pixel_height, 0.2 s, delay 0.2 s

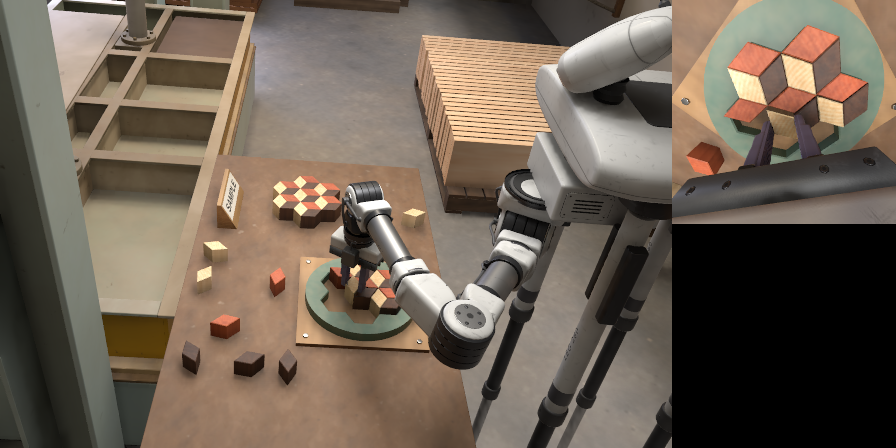R 122 958 1082, 1 100 -1, 87 -1 -50, 30. Base. Camera 1020, 5 59 80, 100 -9 0

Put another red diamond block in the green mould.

R353281064500500500515 B500500500
